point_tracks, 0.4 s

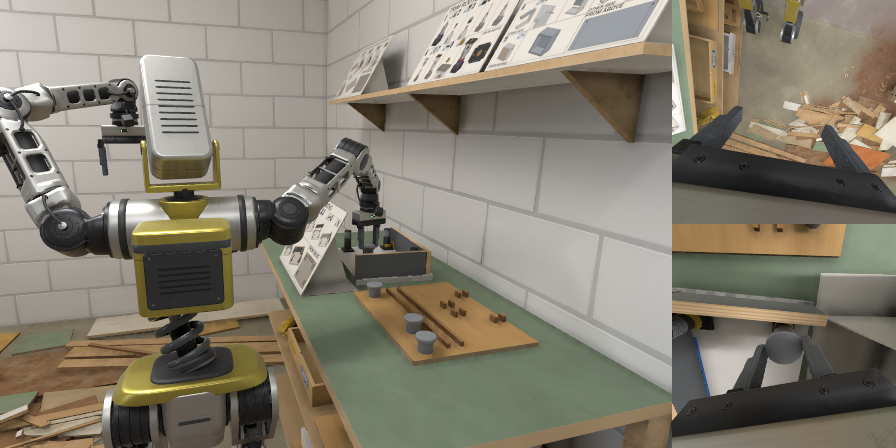R 112 72 1515, -1 98 22, -86 10 -50, 48. L -564 -146 1190, -1 98 22, -96 6 -28, 110. Base. Camera 1371, 1 -98 -22
0: (368.2, 209.8, 1.488)
1: (375.3, 242.4, 1.532)
2: (359.1, 244.9, 1.498)
10: (124.5, 124.5, 1.163)
11: (102.5, 170.0, 1.172)
12: (154.3, 169.0, 1.208)
base: (0.000, 0.000, 0.000)

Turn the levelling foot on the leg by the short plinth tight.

0: (368.3, 210.1, 1.489)
1: (376.5, 244.3, 1.512)
2: (358.2, 243.5, 1.519)
10: (124.5, 124.6, 1.164)
11: (102.6, 170.0, 1.172)
12: (154.4, 169.0, 1.209)
